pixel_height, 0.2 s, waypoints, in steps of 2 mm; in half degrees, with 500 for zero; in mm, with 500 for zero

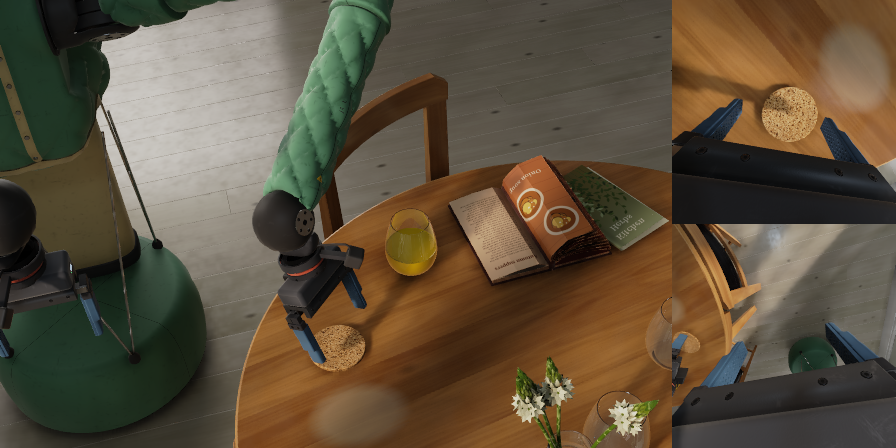R -445 884 760, 0 100 0, -97 0 -23, 110. L -89 1078 908, 29 94 -17, -53 1 -85, 110. Camera 1866, -6 69 72, 100 9 0

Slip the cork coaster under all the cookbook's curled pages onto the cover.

R049333491500500500500 L336335393499500500500
